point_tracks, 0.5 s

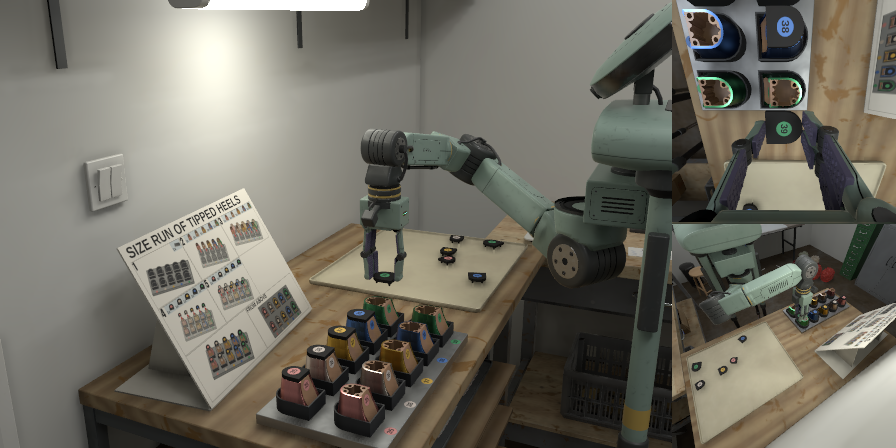R 97 91 1343, 3 96 29, -89 -11 44, 45. Base. Camera 1451, -2 -96 -29
0: (383.5, 210.5, 1.309)
1: (399.0, 270.9, 1.329)
2: (369.0, 266.3, 1.358)
base: (0.000, 0.000, 0.000)

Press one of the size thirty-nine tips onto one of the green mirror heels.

0: (380.6, 212.0, 1.300)
1: (393.5, 272.5, 1.322)
2: (367.6, 268.5, 1.346)
